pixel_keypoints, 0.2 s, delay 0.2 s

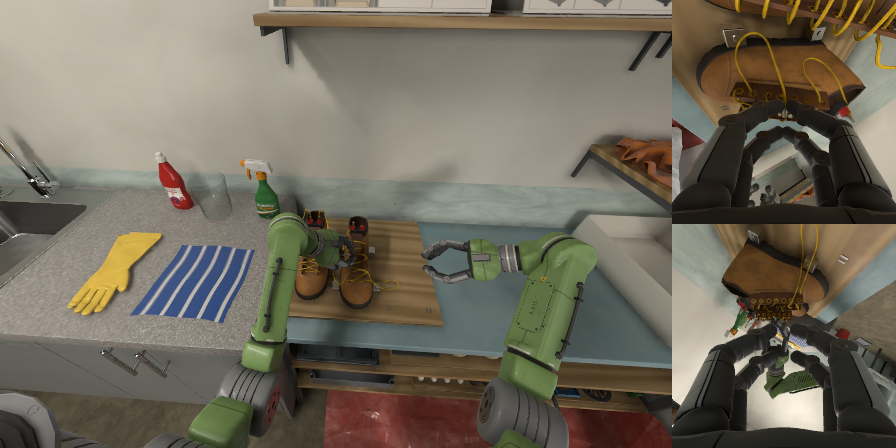R 237 96 637, -80 13 58, -1 97 -25, 14, tips 18 -15 147, 18 15 147, -18 15 146, -18 -15 147. L 30 88 732, 52 26 82, -5 -94 32, 0, tips 18 9 146, 18 -7 147, -18 -7 148, -18 4 148. Base. Camera 728, 1 -74 -67

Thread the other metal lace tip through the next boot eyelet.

R647552500592543503593569500i500500500m500501500r500500500 L506545500522549507523555513t500492496i500514493m500515492r500483491 B500500500
